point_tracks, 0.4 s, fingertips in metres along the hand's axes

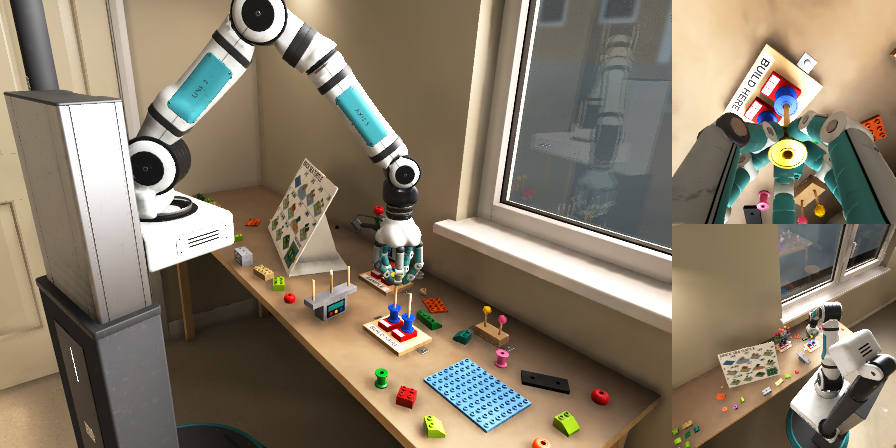R 139 122 1034, 0 94 35, 96 -10 26, 19, tips 0 -14 146, 17 -5 146, 12 16 146, -11 15 147, -14 -4 146. Base. Camera 619, 1 -94 -35
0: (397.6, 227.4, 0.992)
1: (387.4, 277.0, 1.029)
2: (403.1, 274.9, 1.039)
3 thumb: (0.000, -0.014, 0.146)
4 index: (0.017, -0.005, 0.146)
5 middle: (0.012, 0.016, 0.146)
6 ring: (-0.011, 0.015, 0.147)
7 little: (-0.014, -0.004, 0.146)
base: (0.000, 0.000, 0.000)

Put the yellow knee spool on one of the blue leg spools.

0: (396.9, 232.1, 0.996)
1: (389.7, 280.9, 1.035)
2: (399.4, 279.5, 1.041)
3 thumb: (0.000, -0.001, 0.137)
4 index: (-0.004, 0.002, 0.133)
5 middle: (-0.002, 0.000, 0.133)
6 ring: (0.004, -0.004, 0.132)
7 little: (0.005, 0.002, 0.134)
